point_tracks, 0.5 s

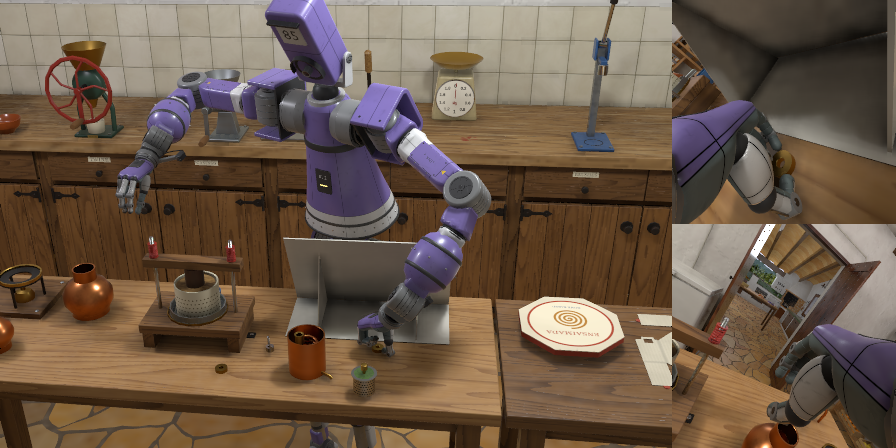R -539 -41 2080, -11 99 -1, -32 -4 -95, 32, tips 15 23 125, 24 70 126, 6 70 125, -10 40 66. L 102 319 1964, 2 90 44, 69 30 -65, 21, tips 17 -21 106, 17 -71 107, 6 -43 75, -10 -40 66. Base. Camera 1959, -2 -90 -43
0: (137.3, 162.8, 2.081)
1: (137.6, 208.2, 2.105)
2: (126.6, 207.0, 2.055)
3: (0.015, 0.023, 0.125)
4: (0.024, 0.070, 0.126)
5: (0.006, 0.070, 0.125)
6: (-0.010, 0.040, 0.066)
10: (376.1, 309.2, 1.912)
11: (381.8, 353.2, 1.951)
12: (369.9, 346.6, 1.978)
13: (0.017, -0.021, 0.106)
14: (0.017, -0.071, 0.107)
15: (0.006, -0.043, 0.075)
16: (-0.010, -0.040, 0.066)
base: (0.000, 0.000, 0.000)

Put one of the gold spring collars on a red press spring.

0: (137.2, 162.9, 2.080)
1: (137.5, 208.3, 2.105)
2: (126.4, 207.1, 2.055)
3: (0.015, 0.024, 0.125)
4: (0.024, 0.071, 0.126)
5: (0.006, 0.071, 0.125)
6: (-0.010, 0.041, 0.065)
10: (376.1, 309.6, 1.912)
11: (380.7, 353.0, 1.954)
12: (371.2, 347.7, 1.975)
13: (0.017, -0.025, 0.106)
14: (0.017, -0.065, 0.107)
15: (0.006, -0.043, 0.073)
16: (-0.011, -0.040, 0.066)
